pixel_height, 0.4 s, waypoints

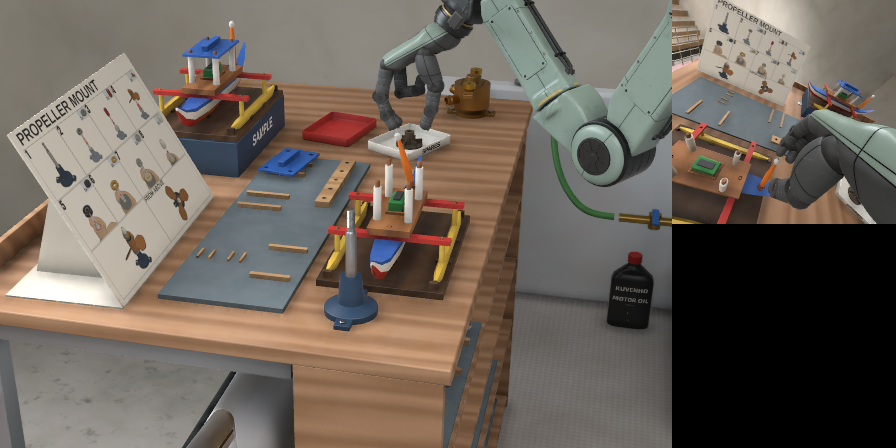R 119 618 1734, 2 99 -17, -90 9 42, 36, tips 20 28 148, 31 84 151, 8 84 150, -13 49 79. Base. Camera 804, 0 42 91, 100 1 0

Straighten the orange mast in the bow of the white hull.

R397113191480502488499t500500501i500500500m500499500r500500500 B500500500
